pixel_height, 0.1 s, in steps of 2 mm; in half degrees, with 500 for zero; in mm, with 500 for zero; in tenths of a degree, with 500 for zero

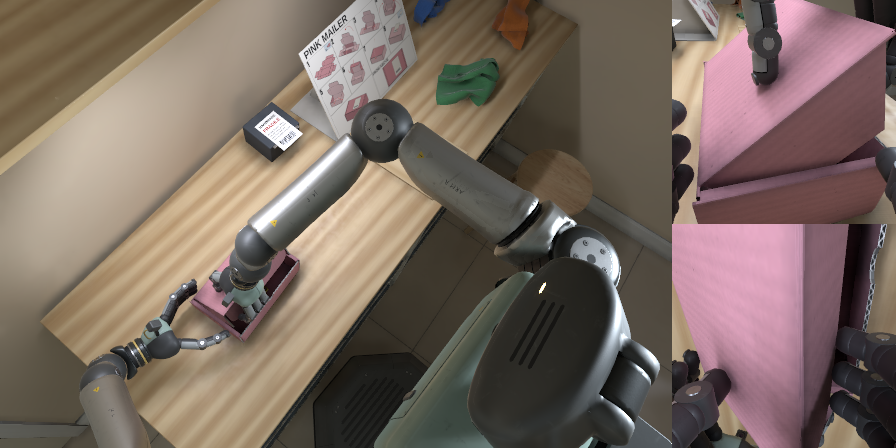R -176 1053 274, -26 96 -5, 82 20 -53, 64, tips 0 -43 145, 23 40 147, 0 38 146, -23 37 146. L -245 1086 251, 77 21 61, 62 1 -79, 120, tips 0 70 145, 23 -68 147, 0 -68 147, -23 -68 147. Base. Camera 1999, 5 91 40, 100 -5 0

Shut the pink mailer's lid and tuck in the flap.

R236300467501500501467t500524496i500486498m500489499r500490499 L205311456500500500499t500500499i500500500m500500500r500500500 B500500500
